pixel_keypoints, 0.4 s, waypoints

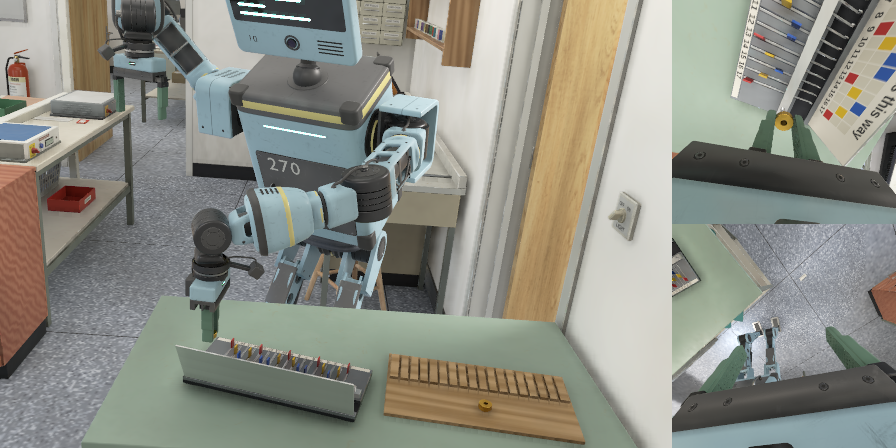R -447 -261 1464, -8 93 35, -90 -22 37, 110. L -243 207 1235, -8 93 35, -10 34 -93, 23. Base. Camera 1477, 8 -93 -35

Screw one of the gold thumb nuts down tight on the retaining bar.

R304249500328336500284323500 L371589507368676516370667498
